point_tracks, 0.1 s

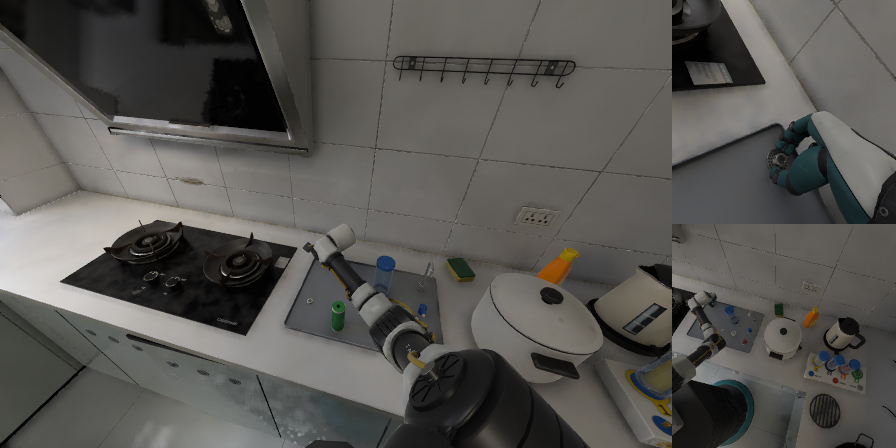R -36 145 904, -2 81 58, -33 -56 76, 24, tips 15 27 125, 24 66 125, 6 66 125, -10 40 66, -21 39 59. Base. Head -45 34. Camera 1465, 2 -81 -58
0: (325.5, 236.6, 0.834)
1: (327.2, 264.9, 0.887)
2: (323.8, 257.1, 0.921)
3: (0.015, 0.027, 0.125)
4: (0.024, 0.066, 0.125)
5: (0.006, 0.066, 0.125)
6: (-0.010, 0.040, 0.066)
7: (-0.021, 0.039, 0.059)
base: (0.000, 0.000, 0.000)
head: (-0.787, 0.591)

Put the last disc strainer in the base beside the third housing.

0: (325.5, 236.7, 0.834)
1: (326.9, 264.1, 0.891)
2: (324.2, 258.0, 0.917)
3: (0.015, 0.033, 0.125)
4: (0.024, 0.062, 0.126)
5: (0.006, 0.062, 0.126)
head: (-0.786, 0.592)
